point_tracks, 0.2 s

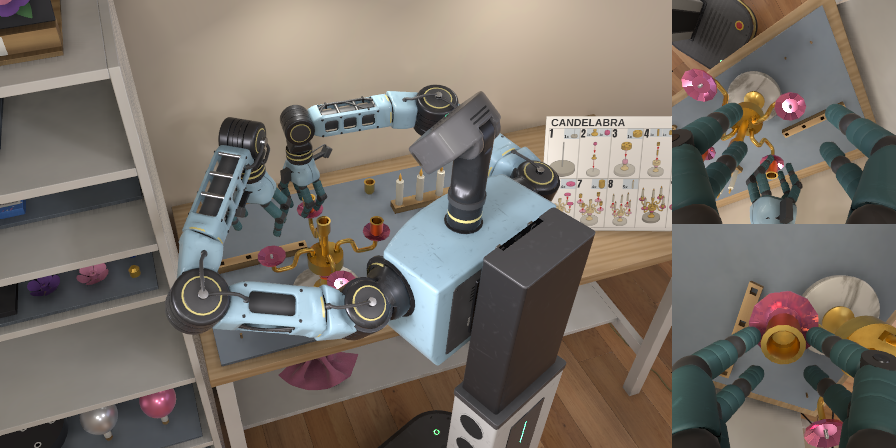R -77 -47 1626, 3 75 66, 68 47 -56, 35, tips 19 -26 132, 19 25 131, -19 25 131, -19 -26 131. L -152 -6 1375, 6 66 75, -97 -14 19, 65, tips 18 40 131, 19 -41 131, -19 -40 131, -19 40 131. Base. Camera 1285, -3 -73 -68
0: (299.1, 161.9, 1.547)
1: (294.7, 197.9, 1.642)
2: (310.0, 208.5, 1.610)
3: (0.019, -0.026, 0.132)
4: (0.019, 0.025, 0.131)
5: (-0.019, 0.025, 0.131)
6: (-0.019, -0.026, 0.131)
10: (250.1, 177.5, 1.285)
11: (238.9, 217.3, 1.384)
12: (279.3, 223.1, 1.367)
13: (0.018, 0.040, 0.131)
14: (0.019, -0.041, 0.131)
15: (-0.019, -0.040, 0.131)
16: (-0.019, 0.040, 0.131)
base: (0.000, 0.000, 0.000)

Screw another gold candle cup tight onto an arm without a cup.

0: (303.0, 163.3, 1.542)
1: (294.5, 203.0, 1.626)
2: (317.2, 206.2, 1.616)
10: (250.1, 177.5, 1.285)
11: (238.8, 217.2, 1.384)
12: (279.5, 223.1, 1.367)
13: (0.019, 0.041, 0.131)
